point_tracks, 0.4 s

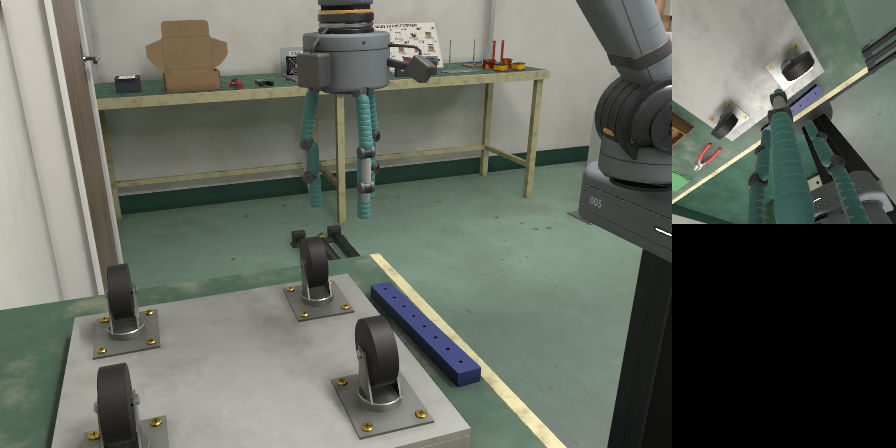R 17 -34 742, 3 93 36, -38 -32 87, 70. Base. Camera 1215, -2 -93 -36
0: (346.4, 100.5, 0.700)
1: (363.3, 207.0, 0.703)
2: (334.6, 186.8, 0.781)
base: (0.000, 0.000, 0.000)

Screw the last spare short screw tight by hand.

done
